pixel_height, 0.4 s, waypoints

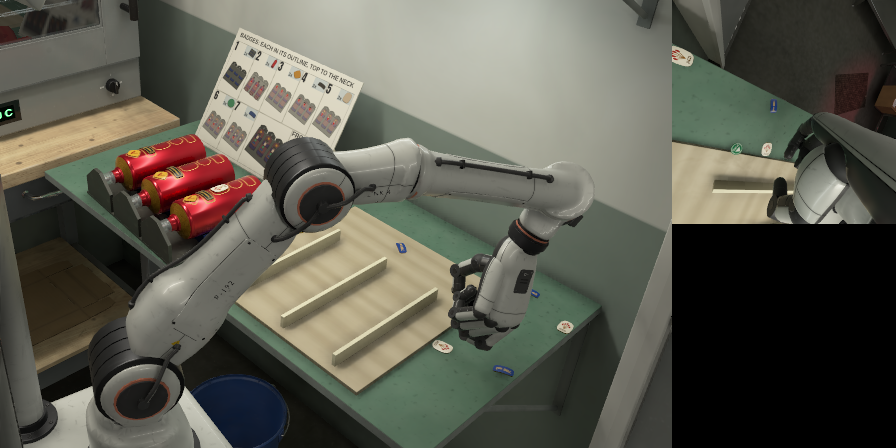R 265 854 1064, -60 64 48, 13 67 -73, 21, tips 24 36 155, 24 96 157, 9 62 106, -14 57 94, -31 55 85. Base. Camera 949, 4 55 84, 100 -7 0

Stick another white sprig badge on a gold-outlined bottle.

R447312079455553501501t500499501i500500500m500500500r500500500l500500500 B500500500
